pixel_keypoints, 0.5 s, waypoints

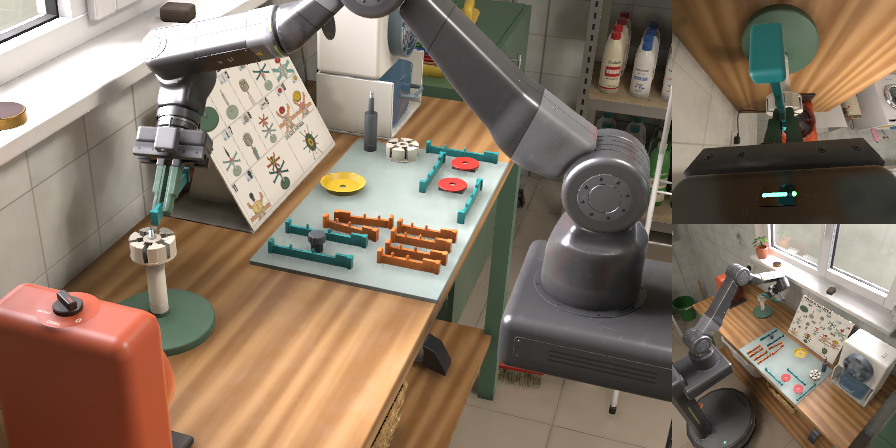R -265 -27 1435, -12 96 -26, 99 9 -14, 5. Base. Camera 859, 1 -87 -49

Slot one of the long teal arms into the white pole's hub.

R341374505322482504333483505 B500500500
